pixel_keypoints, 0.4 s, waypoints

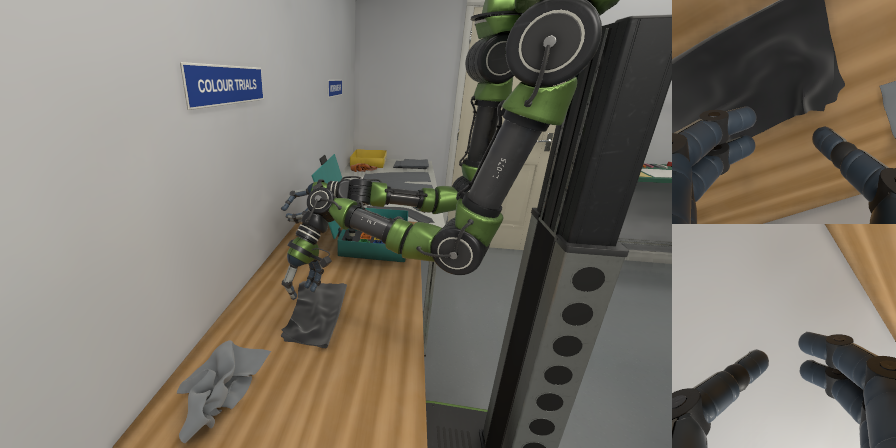R -150 -39 1107, -86 51 -8, 49 75 -46, 22, tips 0 -20 146, 12 19 147, -12 19 146. L -90 174 930, -6 91 41, -67 27 -69, 41, tips 0 30 146, 12 -29 147, -12 -28 146. Base. Camera 1494, 0 -92 -38

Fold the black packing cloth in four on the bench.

R502454498475488536485504535t500500500i500500500m500500501 L467537500i500501500m500500500 B500500500
